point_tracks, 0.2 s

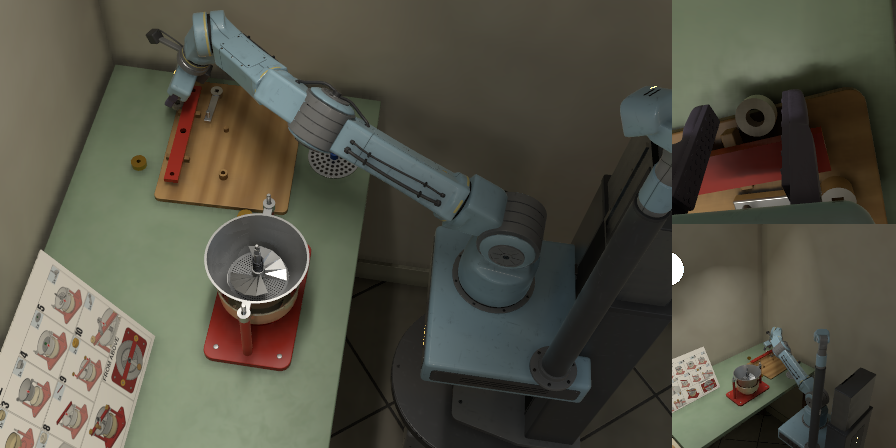R -339 -296 1879, -49 40 77, 19 -82 54, 43. Base. Camera 1473, 4 -55 -84
0: (196.6, 53.0, 1.787)
1: (171.5, 94.9, 1.862)
2: (180.0, 73.4, 1.896)
base: (0.000, 0.000, 0.000)

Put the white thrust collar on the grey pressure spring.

0: (192.4, 56.5, 1.785)
1: (172.7, 100.1, 1.866)
2: (182.3, 78.7, 1.900)
